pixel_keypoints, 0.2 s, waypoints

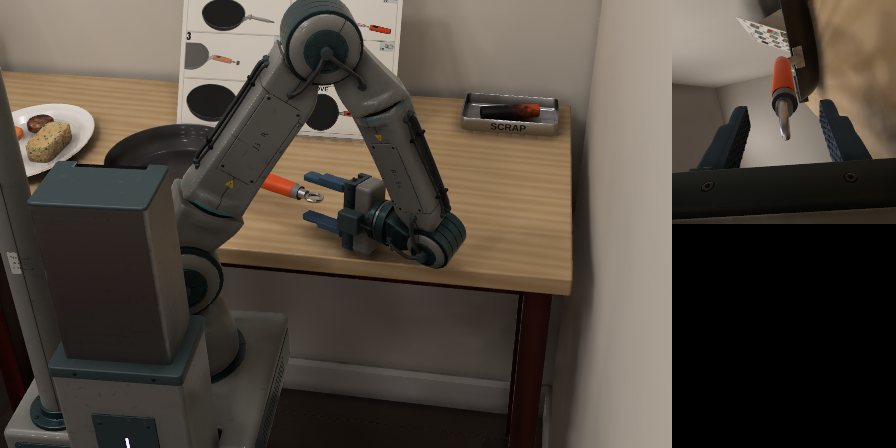R -37 -42 1512, -82 -28 50, -4 89 45, 57. Base. Camera 1723, -3 -83 -55

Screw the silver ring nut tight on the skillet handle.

R539490500477426498476490501 B500500500
